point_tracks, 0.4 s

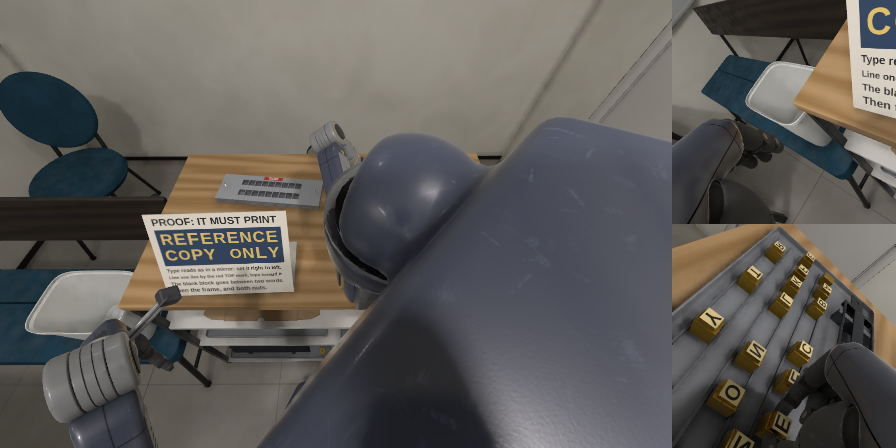R 91 -103 828, 0 59 81, 99 -11 8, 7, tips 15 32 125, 15 63 125, 6 44 74, -10 40 66, -22 39 60. L -353 230 502, 0 59 81, 88 38 -28, 96, tips 15 12 123, 21 -106 124, 4 -106 125, -13 -107 122, -28 -104 102. Base. Head -62 54. Camera 639, 0 -59 -81
0: (369.1, 158.4, 0.731)
1: (360.6, 189.6, 0.827)
2: (369.2, 188.8, 0.829)
3: (0.015, 0.032, 0.125)
4: (0.015, 0.063, 0.125)
5: (0.006, 0.044, 0.074)
6: (-0.010, 0.040, 0.066)
7: (-0.022, 0.039, 0.060)
10: (97.4, 330.4, 0.405)
11: (165.8, 364.4, 0.486)
12: (122.3, 332.5, 0.518)
13: (0.015, 0.012, 0.123)
14: (0.021, -0.106, 0.124)
15: (0.004, -0.106, 0.125)
16: (-0.013, -0.107, 0.122)
17: (-0.028, -0.104, 0.102)
base: (0.000, 0.000, 0.000)
head: (-1.083, 0.943)

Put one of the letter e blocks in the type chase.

0: (369.2, 158.5, 0.731)
1: (361.8, 189.6, 0.827)
2: (368.2, 188.9, 0.829)
3: (0.016, 0.038, 0.123)
4: (0.016, 0.058, 0.124)
5: (0.006, 0.044, 0.071)
6: (-0.010, 0.040, 0.063)
7: (-0.021, 0.039, 0.058)
10: (97.3, 330.3, 0.405)
11: (165.8, 364.3, 0.486)
12: (122.3, 332.5, 0.518)
head: (-1.081, 0.942)
